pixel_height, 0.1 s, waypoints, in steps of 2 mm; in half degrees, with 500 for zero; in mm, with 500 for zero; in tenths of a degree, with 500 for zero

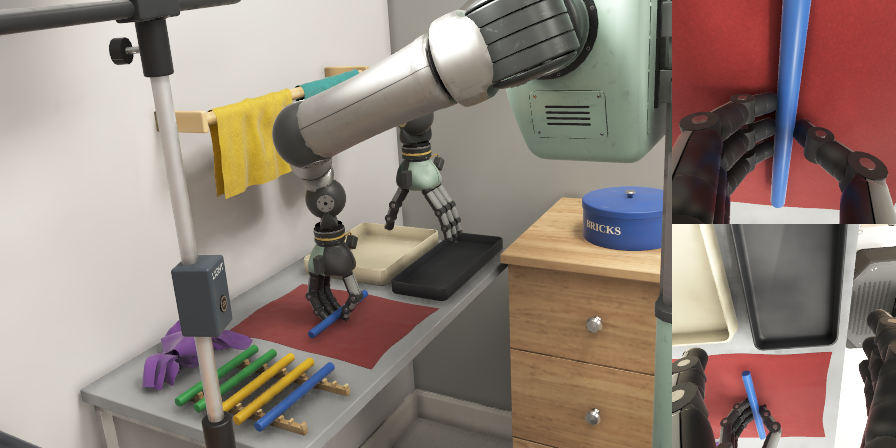R 131 497 1472, -1 100 0, 83 1 -55, 126, tips 0 -75 145, 23 74 147, 0 74 147, -23 74 147. L -54 610 1334, 0 100 1, 84 0 -54, 11, tips 0 16 145, 23 -13 146, 0 -13 146, -23 -13 147. Base. Camera 1393, -3 31 95, 100 9 0

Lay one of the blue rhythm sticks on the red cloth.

R419226448500500500500i500500500 L337311391500500500489t500492497i500505498m500505498r500505498 B499500500
